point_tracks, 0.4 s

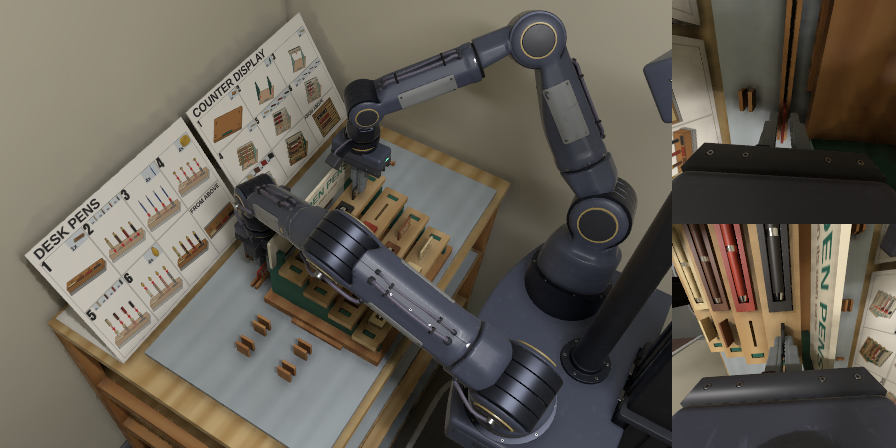R 48 -82 1390, -1 61 79, -84 -43 32, 3. L -149 83 1436, 0 61 79, 84 43 -33, 17. Base. Camera 2058, 1 -61 -79
0: (360.5, 142.8, 1.295)
1: (362.9, 185.8, 1.386)
2: (353.5, 181.3, 1.394)
10: (261.0, 227.9, 1.341)
11: (272.7, 265.6, 1.430)
12: (258.7, 257.9, 1.442)
base: (0.000, 0.000, 0.000)

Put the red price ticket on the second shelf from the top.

0: (360.4, 142.7, 1.295)
1: (365.2, 186.9, 1.385)
2: (351.2, 180.2, 1.396)
10: (261.1, 228.0, 1.341)
11: (269.5, 264.0, 1.433)
12: (261.9, 259.8, 1.440)
